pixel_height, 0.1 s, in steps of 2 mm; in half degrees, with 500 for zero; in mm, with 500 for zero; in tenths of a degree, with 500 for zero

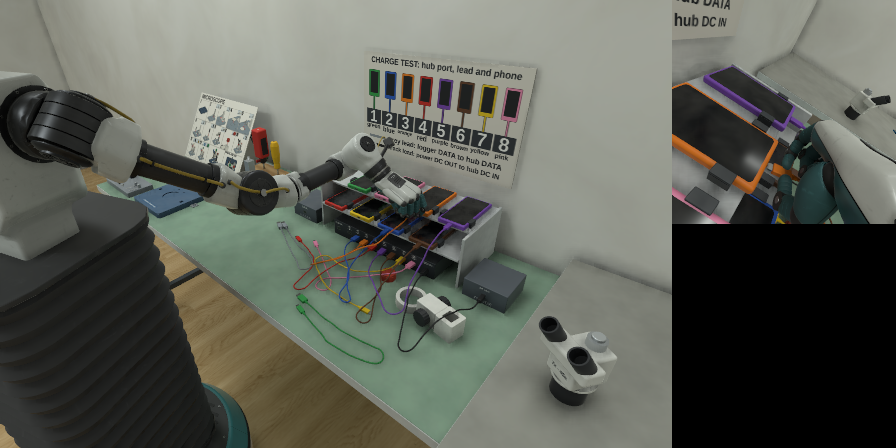R 178 548 910, 21 98 5, 77 -14 -62, 0, tips 16 36 105, 19 56 108, 7 45 62, -10 43 56, -22 42 50. Base. Camera 1442, -2 52 85, 100 4 0

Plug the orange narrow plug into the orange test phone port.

R409217447500499500500t504515492i503484489m500500500r500500500l500500500 B500500500
